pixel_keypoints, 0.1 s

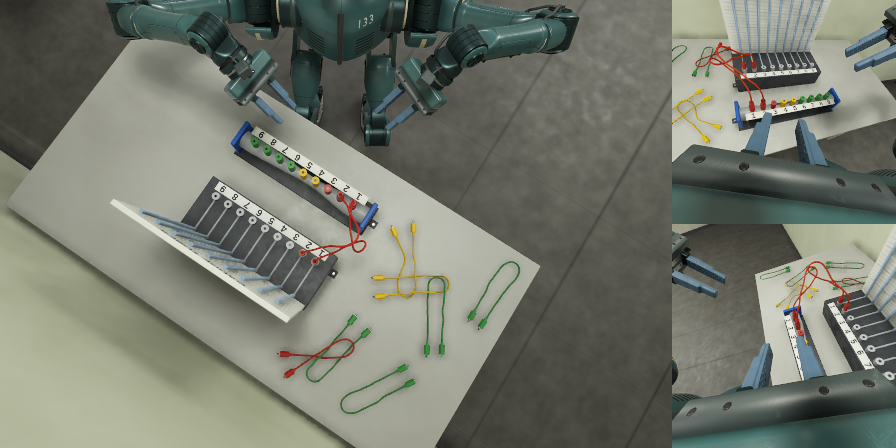R -114 -247 902, 63 56 54, -61 78 -10, 34. L 111 -234 903, -66 50 56, -53 -84 11, 34. Base. Camera 1187, 0 -13 -99

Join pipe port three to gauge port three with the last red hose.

R406268500 B509517476
